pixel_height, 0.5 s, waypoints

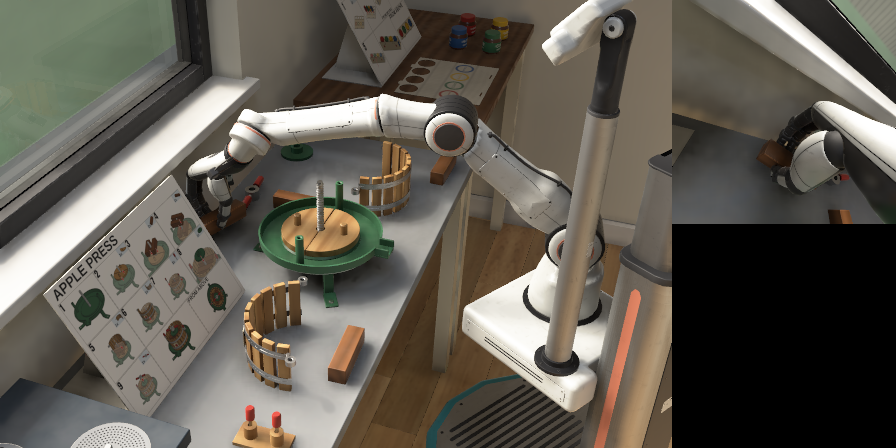R -290 1089 1657, 0 100 0, -78 0 63, 31, tips 22 41 176, 34 93 177, 9 93 178, -14 60 80, -31 59 72. Base. Camera 1148, 0 56 83, 100 0 0

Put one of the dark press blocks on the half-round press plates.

R229212109500467500485t501512497i499496498m499493497r499501499l501500501 B501500500
